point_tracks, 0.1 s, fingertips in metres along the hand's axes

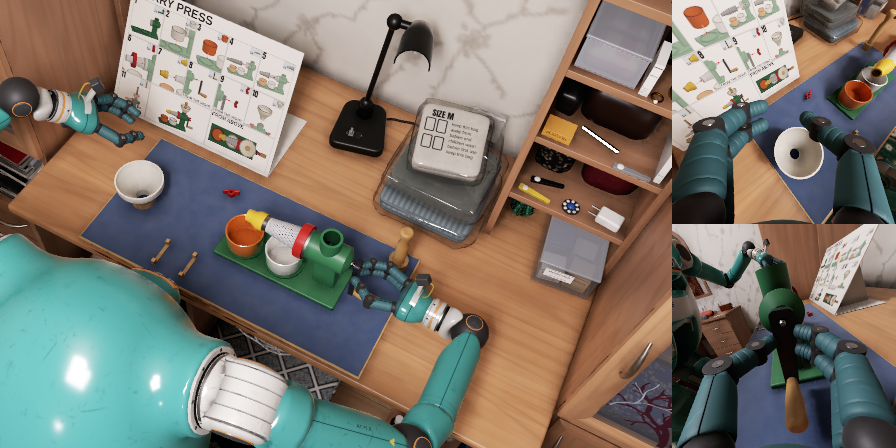R 48 103 1523, -87 -44 20, 45 -60 66, 17, tips 0 -16 144, 12 18 146, -12 19 146. L -403 -196 1547, 68 12 72, 36 80 -48, 34, tips 0 26 145, 12 -25 147, -12 -25 146. Base. Camera 1442, 8 -54 -84
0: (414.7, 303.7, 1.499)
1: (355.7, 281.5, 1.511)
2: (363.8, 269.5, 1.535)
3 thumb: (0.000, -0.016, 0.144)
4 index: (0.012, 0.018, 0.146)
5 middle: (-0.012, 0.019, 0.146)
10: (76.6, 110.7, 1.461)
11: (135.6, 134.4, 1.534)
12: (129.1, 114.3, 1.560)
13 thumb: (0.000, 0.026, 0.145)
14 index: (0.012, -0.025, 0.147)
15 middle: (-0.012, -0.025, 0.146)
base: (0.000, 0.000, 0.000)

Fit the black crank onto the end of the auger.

0: (413.5, 302.5, 1.500)
1: (356.2, 278.0, 1.517)
2: (361.1, 270.5, 1.531)
3 thumb: (0.000, 0.015, 0.126)
4 index: (0.012, -0.010, 0.132)
5 middle: (-0.012, -0.009, 0.133)
10: (76.6, 110.8, 1.461)
11: (135.6, 134.4, 1.534)
12: (129.1, 114.3, 1.560)
14 index: (0.012, -0.026, 0.147)
15 middle: (-0.012, -0.025, 0.147)
